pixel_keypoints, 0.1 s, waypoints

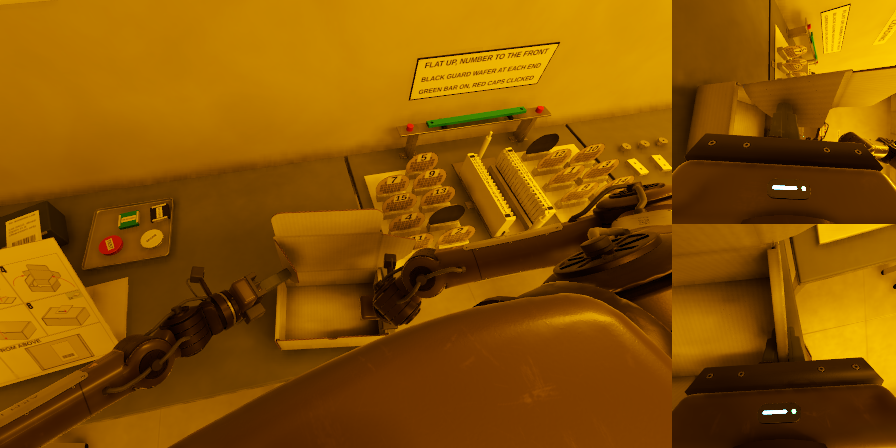R 104 203 773, -1 33 95, 100 -5 3, 9. L -109 108 688, 70 -35 62, 41 -52 -75, 0. Base. Camera 788, 0 -55 -83

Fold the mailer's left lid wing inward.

R552621502531629501556627503 L381626491436578493433584493 B501501500
